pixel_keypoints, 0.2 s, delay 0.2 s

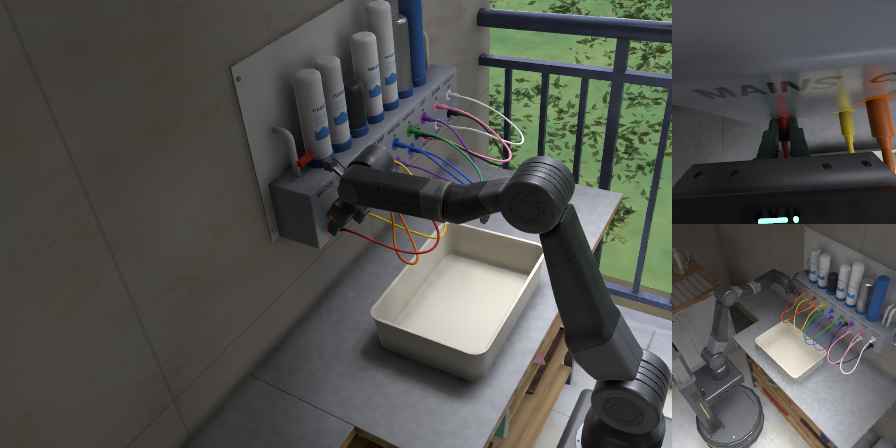R 2 8 1492, -32 55 77, 56 -54 62, 12. Base. Camera 1992, -13 -80 -58

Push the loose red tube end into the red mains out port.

R517458500494512496506495503 B499500500
